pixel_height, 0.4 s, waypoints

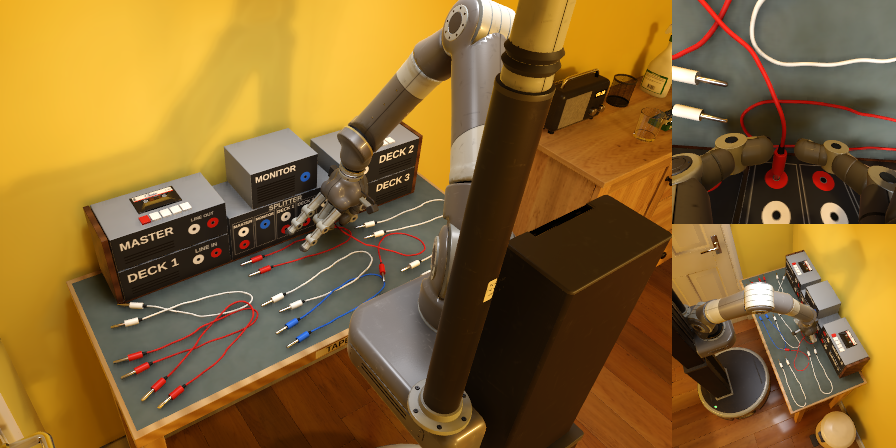R 42 947 1162, -15 98 11, -78 -5 -62, 19, tips 0 -22 158, 30 124 158, 0 20 160, -30 124 158. Camera 996, 3 63 78, 100 -4 0

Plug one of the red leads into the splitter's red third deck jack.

R334224049500500500486t500506500i500500500m500492500r500500500
